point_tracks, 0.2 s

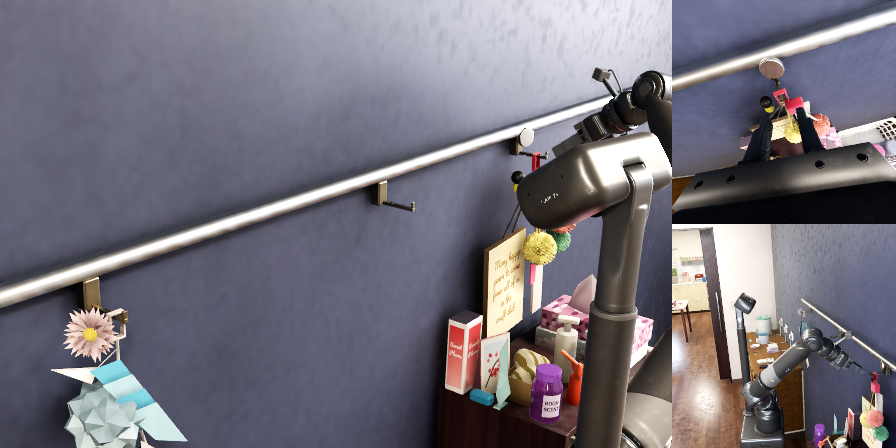R 455 -151 1810, -56 38 74, 70 -27 66, 35. Camera 908, 1 -95 -32
0: (612.1, 118.6, 1.721)
1: (557.2, 149.6, 1.791)
2: (572.0, 143.6, 1.828)

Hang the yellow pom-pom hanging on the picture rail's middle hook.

0: (610.0, 119.0, 1.723)
1: (555.3, 150.0, 1.794)
2: (570.2, 143.9, 1.830)
